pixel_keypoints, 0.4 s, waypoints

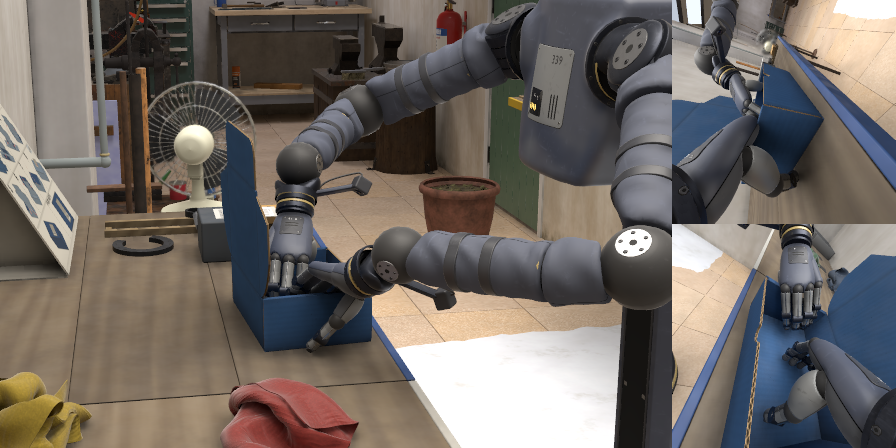R -56 121 1713, 0 97 24, -12 24 -96, 78, tips 15 0 125, 21 94 125, 4 93 125, -12 95 121, -27 94 107. L -35 152 1573, -57 77 27, 16 43 -89, 40, tips 15 -19 124, 21 -74 125, 4 -75 125, -13 -76 122, -28 -77 109. Base. Camera 1372, 0 -97 -24

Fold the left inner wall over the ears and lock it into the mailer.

R460519504465618500458645508t497508500i500499500m500498501r500500500l500501499 L523565501475679497469646500t500500500i500500500m500500499r500500500l500501500 B500500500
